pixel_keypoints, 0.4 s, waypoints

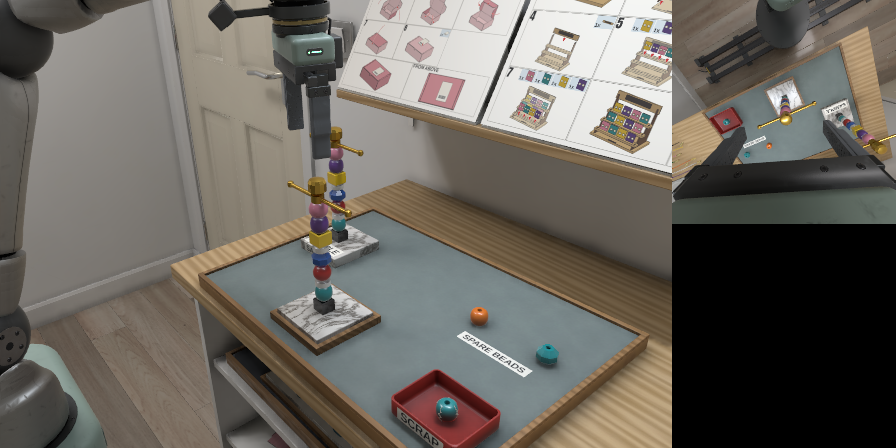R -35 -112 725, 4 89 45, -30 -42 86, 110. Camera 525, -4 -90 -44

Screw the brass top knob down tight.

R451169466474350466447309471
